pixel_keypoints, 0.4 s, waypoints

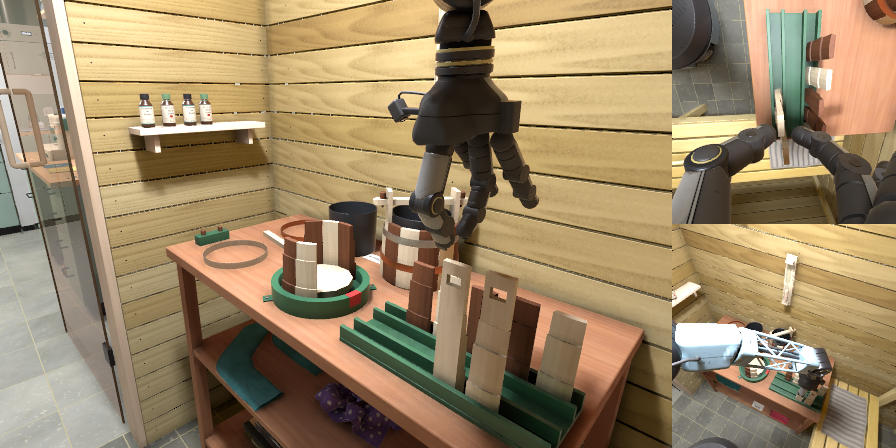R 149 3 498, 6 93 37, 78 -28 56, 17, tips 0 -22 175, 30 125 157, 0 19 178, -30 122 159. Camera 1191, 0 -95 -31

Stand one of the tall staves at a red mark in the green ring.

R625376495611528491630513500t500500500i500500500m500500500r500503497
